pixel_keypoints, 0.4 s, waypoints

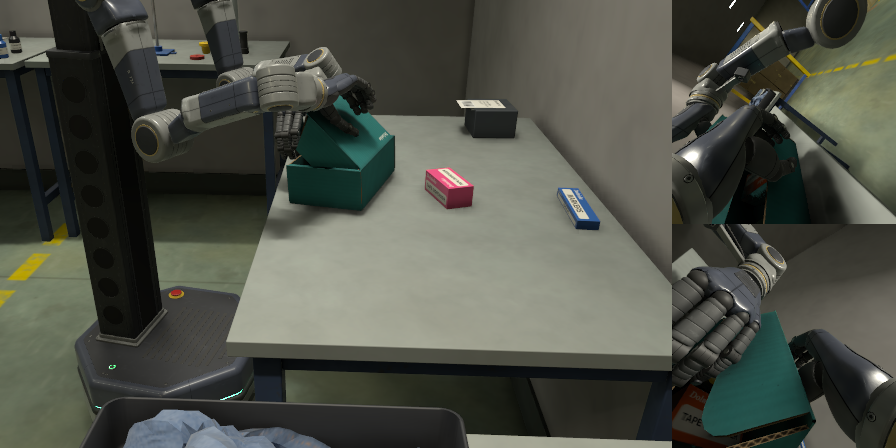R 37 -206 1229, 57 55 62, 25 -83 50, 43, tips 9 18 124, 21 76 125, 4 76 125, -13 77 121, -28 79 109. L -90 -145 1283, -1 100 -2, 40 2 92, 30, tips 15 -24 124, 21 -69 125, 4 -69 126, -11 -70 122, -27 -72 109. Base. Camera 1299, 1 -90 -44

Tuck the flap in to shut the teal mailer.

R476295510508375509516336511t515499501i500500500m500500500r500500500l500500500 L457308499462396497452392502t500500500i500500500m500500500r498500500l498500501 B500500500
